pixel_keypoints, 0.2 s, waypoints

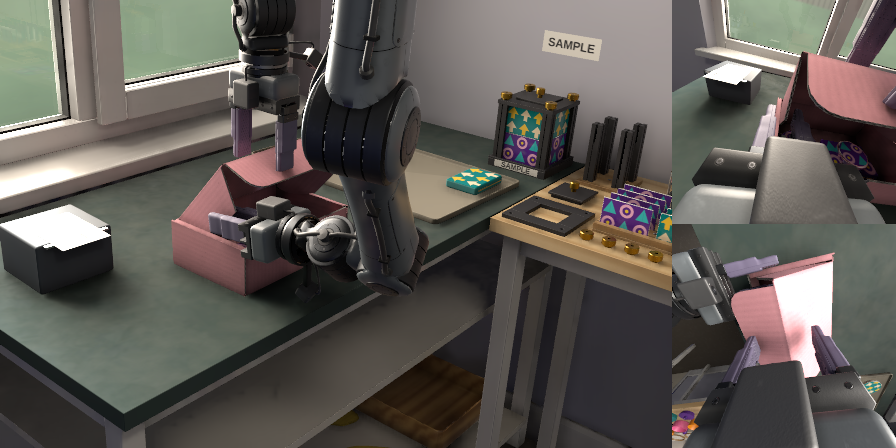R -106 -102 1209, -4 92 40, -77 -29 57, 75. L -157 -6 1184, -78 -18 59, 62 -31 72, 24. Base. Camera 1330, 4 -91 -40

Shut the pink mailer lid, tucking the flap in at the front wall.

R428274500 L457518496 B500500500
